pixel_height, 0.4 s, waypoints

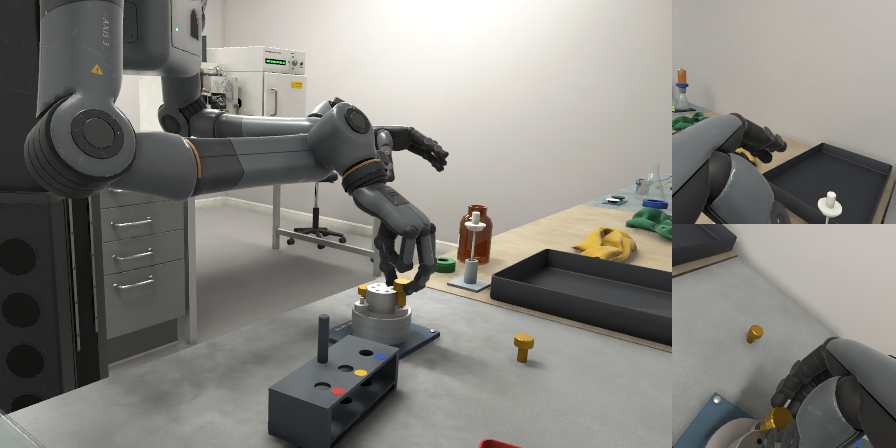R 103 240 761, 1 100 1, 76 0 -65, 19, tips 17 28 123, 25 63 125, 6 64 125, -13 41 62. L 163 122 1130, 45 64 -62, -89 32 -32, 96, tips 17 13 122, 29 -106 123, 6 -107 125, -18 -107 121. Base. Camera 337, 1 21 98, 100 -4 0

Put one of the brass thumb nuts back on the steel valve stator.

R402278098499573501483t502519494i499491497m500491496r500501495 L415165216 B500500500
